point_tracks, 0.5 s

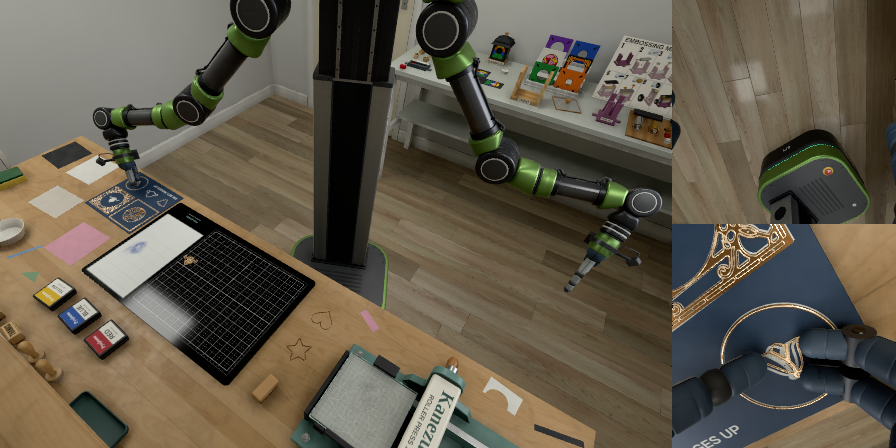R -731 -147 1354, -4 70 71, -45 -65 61, 18, tips 0 -18 129, 12 17 131, -12 16 131. L 688 138 1042, -3 71 70, -75 45 -48, 126, tips 0 75 145, 12 -74 147, -12 -74 147. Base. Camera 898, 4 -70 -71
0: (122.5, 155.3, 1.268)
1: (135.1, 185.6, 1.342)
2: (133.9, 179.6, 1.365)
3: (0.000, -0.018, 0.129)
4: (0.012, 0.017, 0.131)
5: (-0.012, 0.016, 0.131)
10: (603.3, 243.5, 0.958)
11: (568.4, 285.9, 1.007)
12: (590.9, 259.3, 1.078)
13: (0.000, 0.075, 0.145)
14: (0.012, -0.074, 0.147)
15: (-0.012, -0.074, 0.147)
base: (0.000, 0.000, 0.000)

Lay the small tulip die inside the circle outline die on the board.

0: (122.2, 154.8, 1.266)
1: (135.0, 185.9, 1.338)
2: (133.6, 178.6, 1.366)
3: (0.000, -0.023, 0.129)
4: (0.012, 0.019, 0.131)
5: (-0.012, 0.020, 0.131)
10: (603.3, 243.4, 0.958)
11: (568.4, 285.8, 1.007)
12: (590.9, 259.2, 1.078)
